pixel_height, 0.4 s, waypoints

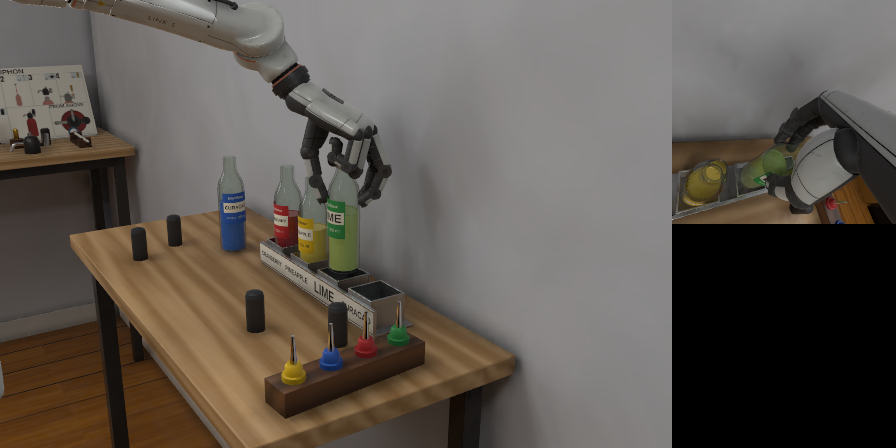R 9 311 1157, 0 100 0, 100 0 -8, 47, tips 21 34 176, 34 101 178, 9 103 178, -15 61 80, -31 60 72. Base. Camera 507, 0 30 95, 100 1 0

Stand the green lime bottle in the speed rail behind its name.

R341209166500500500485t503533490i498482496m499483495r500501500l501500500 B500500500
